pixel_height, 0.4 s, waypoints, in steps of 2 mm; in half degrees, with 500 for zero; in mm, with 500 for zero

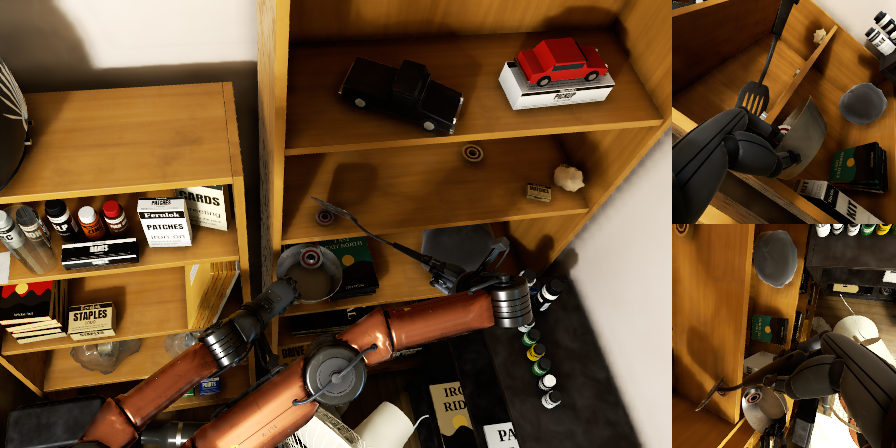R 271 989 536, -73 25 64, 39 91 10, 1, tips 16 32 105, 20 63 109, 6 27 74, -9 36 47. L 22 1147 524, 32 84 43, -52 54 -66, 0, tips 13 -33 104, 18 -43 106, 2 -42 105, -10 -45 101. Camera 2214, 8 85 52, 100 -10 0

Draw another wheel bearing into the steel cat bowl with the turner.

R425268612500495500499t502520492i498481497m500499497r500500501 L293296534500500500501t502469483i498520490m502509495r500503498
